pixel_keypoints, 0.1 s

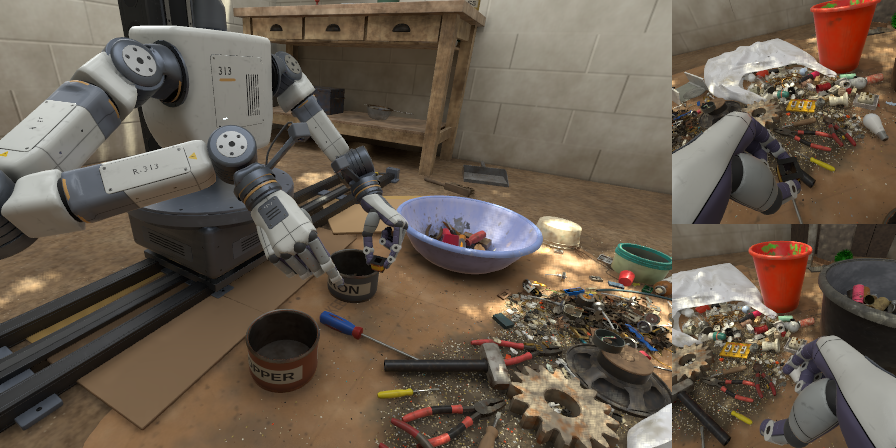R -10 64 525, 53 69 49, 28 40 -87, 40, tips 15 9 125, 15 84 125, 6 44 74, -10 40 66, -22 39 60. L 88 73 693, -20 98 -5, -86 -15 48, 11, tips 14 -28 124, 15 -63 125, 6 -45 62, -10 -43 56, -22 -41 51. Base. Camera 577, 5 -90 -42

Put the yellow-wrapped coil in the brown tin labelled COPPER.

R420492393477564395482598390t499500500i500500500m500500500r500500500l500500500 L530485464513571476522576481t504468487i506530486m500500500r500501500l501501501
